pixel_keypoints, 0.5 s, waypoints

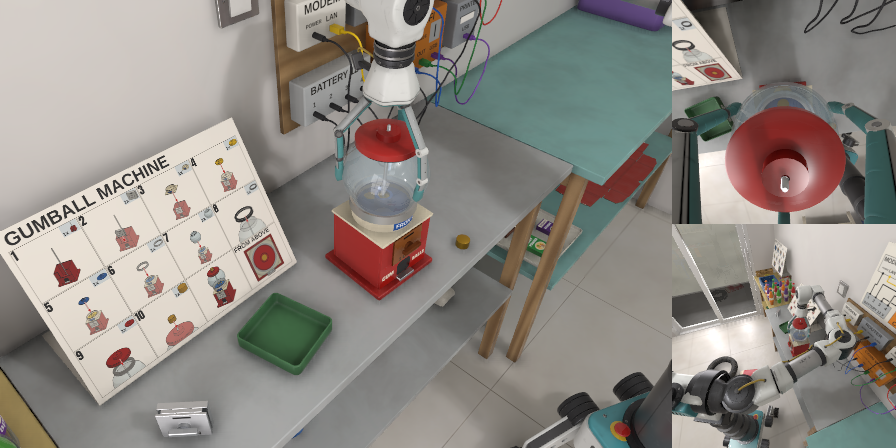R 82 -90 962, -1 74 67, 99 -8 10, 142, tips 0 -76 199, 68 39 200, -68 39 199. Base. Camera 802, 0 -74 -68

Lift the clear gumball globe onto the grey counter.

R554288464505392468592382466t500522502i470483502m531482502 B500500500
